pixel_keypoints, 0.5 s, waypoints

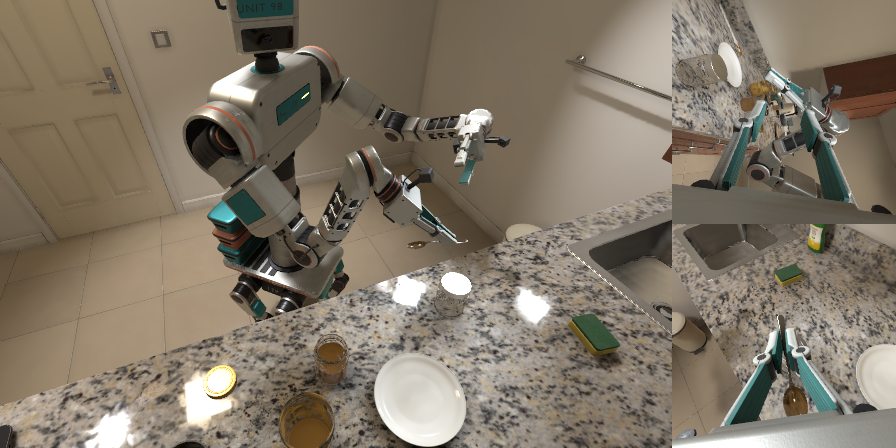R 262 34 828, 77 58 28, -14 57 -81, 7. L 344 -144 963, -42 65 -63, -39 -76 -53, 50. Camera 821, 0 -75 -67

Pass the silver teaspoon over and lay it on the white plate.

R577531449609589429607598438 L632384504621401505626433505
